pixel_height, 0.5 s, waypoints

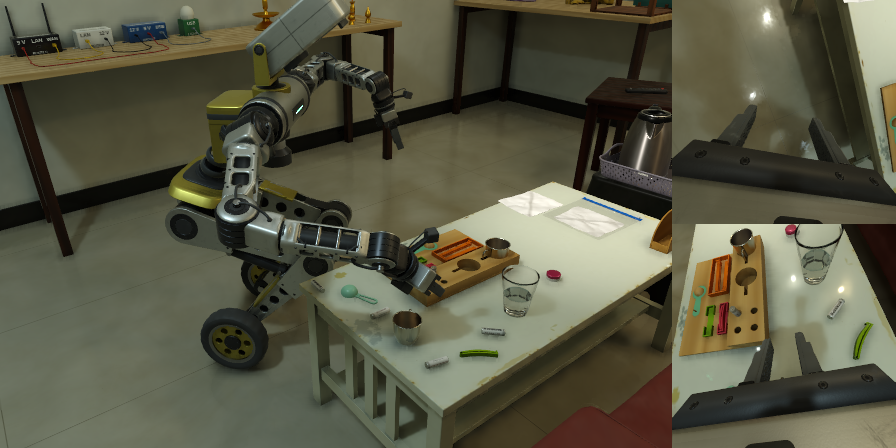R 188 678 971, 55 71 43, 59 2 -80, 32. L 187 606 1707, 34 94 -7, 4 -8 -100, 74. Base. Camera 780, -2 47 88, 100 3 0

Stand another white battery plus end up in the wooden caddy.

R430345055492517509500
